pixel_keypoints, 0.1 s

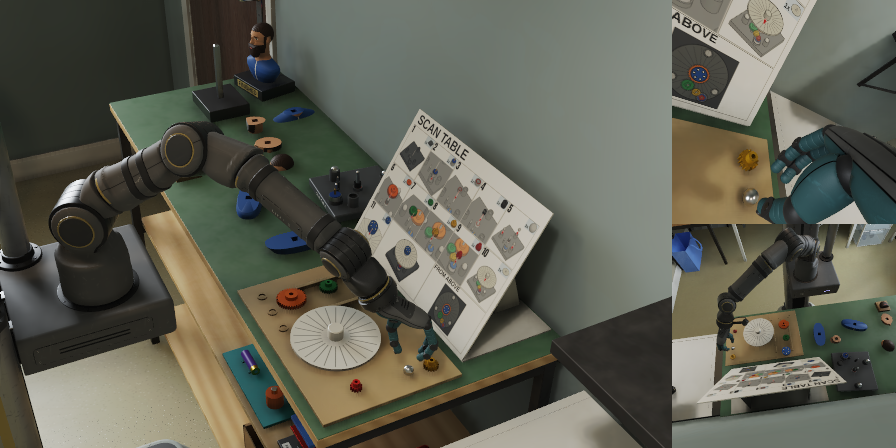R 121 207 1434, 0 83 56, 97 13 -20, 25, tips 13 20 105, 20 59 105, 5 59 106. Base. Camera 1037, 0 -83 -56

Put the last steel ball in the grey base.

R573621512556701512586708512t500500500i500500500m500500500 B500500500
